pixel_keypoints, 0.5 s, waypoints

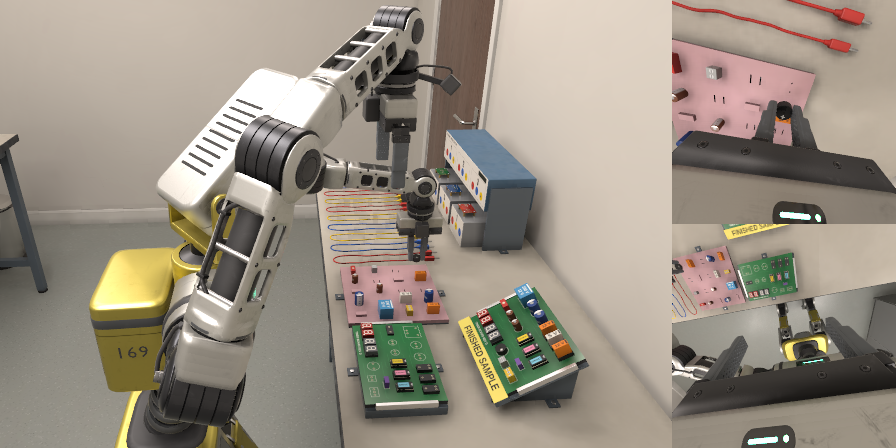R 86 -94 877, -1 89 46, 12 46 -88, 110. L 214 83 1449, 0 89 46, 100 -3 7, 21. Base. Camera 793, 1 -89 -46

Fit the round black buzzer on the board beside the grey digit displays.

R557300500 L566531382567596387559596387
